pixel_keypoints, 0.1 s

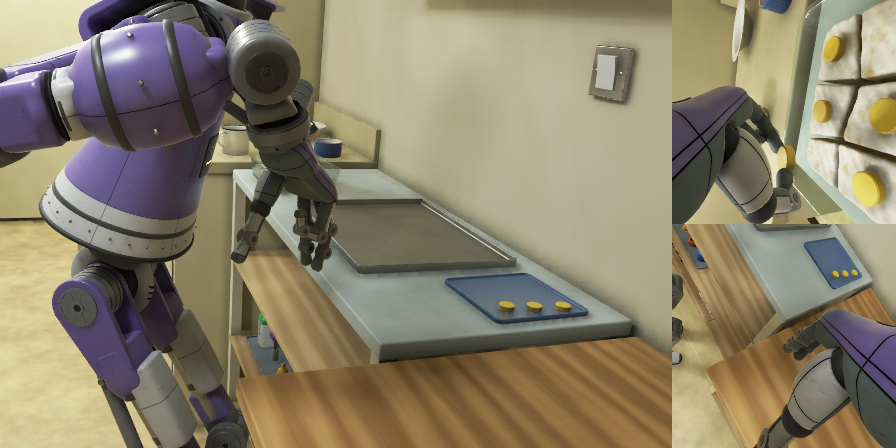R -65 35 777, -24 97 9, 62 8 78, 96, tips 15 -12 123, 23 106 124, 6 106 125, -10 40 66. L -198 -201 1866, -67 68 30, -15 27 -95, 9, tips 17 -30 106, 18 -63 108, 7 -45 65, -10 -42 59. Base. Camera 441, 7 -95 -29

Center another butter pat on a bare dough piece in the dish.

R467391500t500500500i499500500m500500500r500500500 L453342504424390505426388501t500497498i500504498m500500500r500500499 B500500500
